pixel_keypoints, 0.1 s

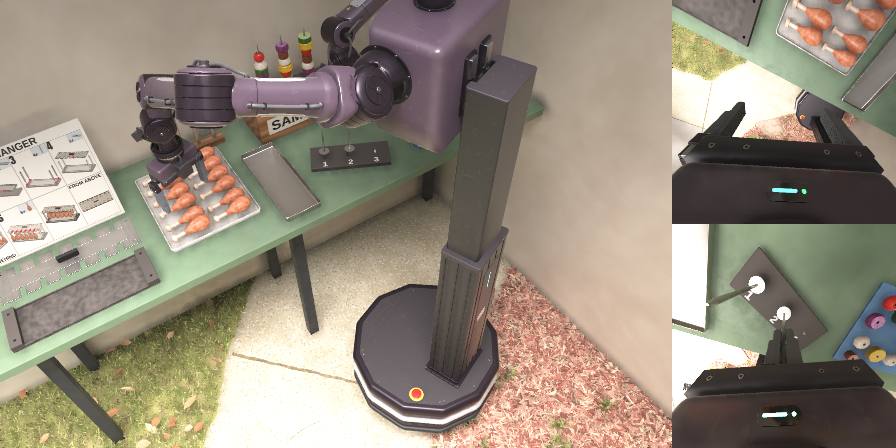R 35 -309 1703, 7 65 76, 56 -66 51, 5. L -357 -75 1356, 7 65 76, 60 -63 49, 110. Base. Camera 1245, -7 -65 -76

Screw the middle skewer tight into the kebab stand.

R508294500508345502513342498 L335395500 B500500500
